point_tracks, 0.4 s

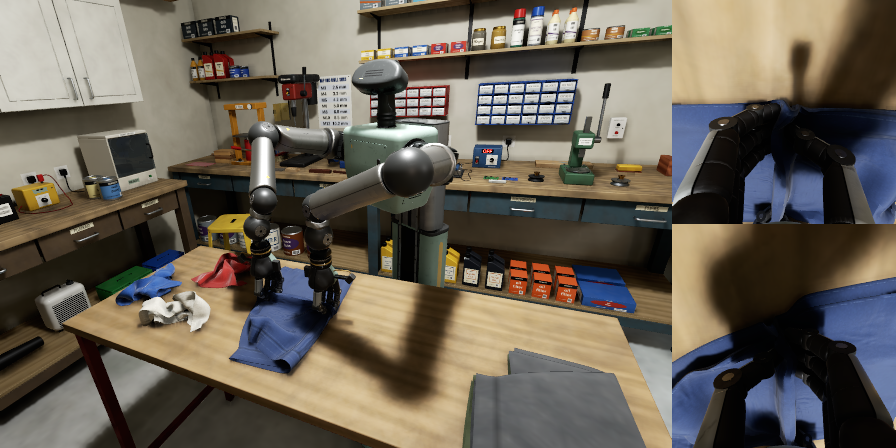R -210 223 1091, 6 92 39, 40 -38 83, 4, tips 0 -8 142, 23 9 144, 0 13 146, -23 10 145. L -32 245 1013, 6 92 39, -42 38 -82, 4, tips 0 8 141, 23 -12 145, 0 -14 145, -23 -10 144. Base. Camera 1463, -5 -93 -37
0: (261.9, 260.9, 1.044)
1: (265.4, 296.7, 1.081)
2: (269.7, 292.5, 1.101)
3: (0.000, -0.008, 0.142)
4: (0.023, 0.009, 0.144)
5: (0.000, 0.013, 0.146)
6: (-0.023, 0.010, 0.145)
10: (320.9, 271.9, 0.966)
11: (322.2, 310.1, 1.003)
12: (325.9, 305.3, 1.023)
13: (0.000, 0.008, 0.141)
14: (0.023, -0.012, 0.145)
15: (0.000, -0.014, 0.145)
16: (-0.023, -0.010, 0.144)
base: (0.000, 0.000, 0.000)

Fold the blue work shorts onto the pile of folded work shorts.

0: (260.9, 253.1, 1.035)
1: (264.8, 289.2, 1.074)
2: (268.5, 285.7, 1.090)
3: (0.000, 0.002, 0.137)
4: (0.023, 0.005, 0.143)
5: (0.000, 0.005, 0.143)
6: (-0.023, 0.005, 0.143)
10: (320.8, 263.1, 0.957)
11: (322.4, 301.6, 0.995)
12: (325.5, 297.7, 1.012)
13: (0.000, 0.000, 0.137)
14: (0.023, -0.007, 0.143)
15: (0.000, -0.008, 0.143)
16: (-0.023, -0.008, 0.143)
